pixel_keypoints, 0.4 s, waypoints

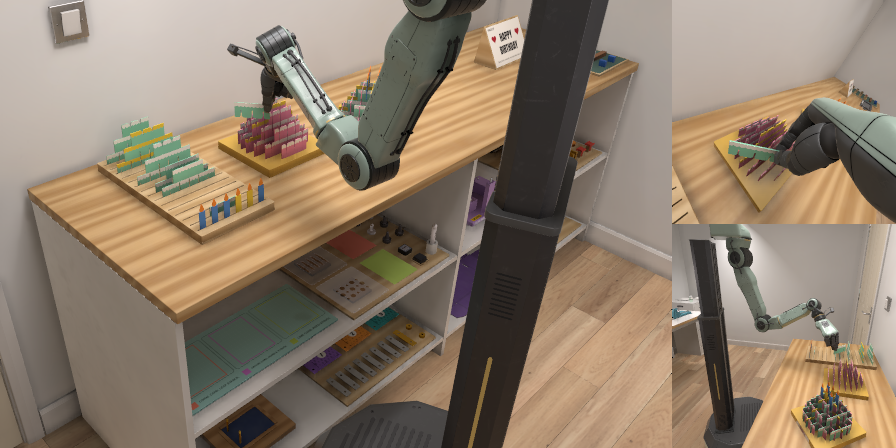R -166 -298 1744, -26 71 66, 33 -58 75, 0, tips 20 49 148, 24 64 150, 8 54 76, -14 52 68. Base. Camera 914, 4 -83 -56

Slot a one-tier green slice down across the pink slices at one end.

R456244518446306520452300521t503514495i502485495m500499501r500499501 B500500500
